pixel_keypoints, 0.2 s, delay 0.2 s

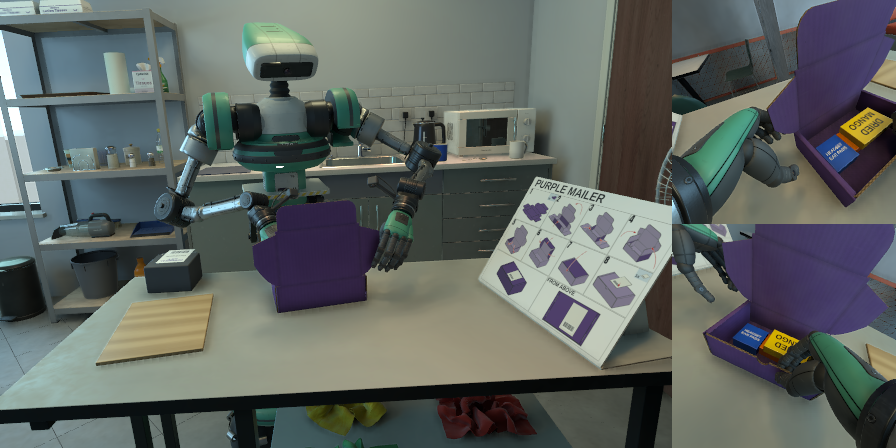R -99 117 1153, 42 87 27, 27 17 -95, 0, tips 16 41 123, 21 53 125, 5 53 124, -13 51 121, -27 51 109. L 101 90 1089, -42 90 15, 4 -15 99, 51, tips 14 -14 124, 21 -82 125, 4 -79 125, -12 -79 121, -28 -82 109. Base. Camera 456, -5 -97 -25

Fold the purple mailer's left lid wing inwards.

R441510502461568502462571502t503533481i498481490m500493496r501494497l500499500 L549485526528546516528553524t500500500i499505501m500500500r500500500l500500500 B500500500
